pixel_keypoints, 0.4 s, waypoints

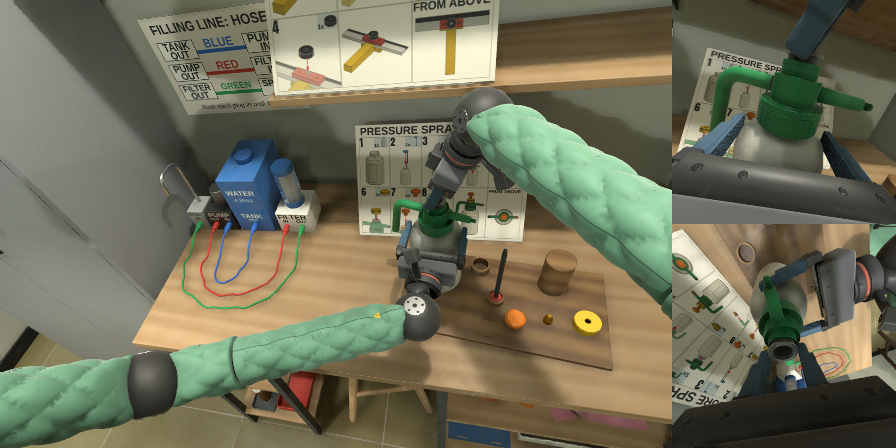R 194 -54 766, -14 51 85, -48 71 -51, 38. L 214 14 833, 32 -75 58, 93 12 -35, 105. Base. Camera 842, -19 -65 -73

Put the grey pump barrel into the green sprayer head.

R622399502603440507591478497 L588578502624514505572504499 B500500500
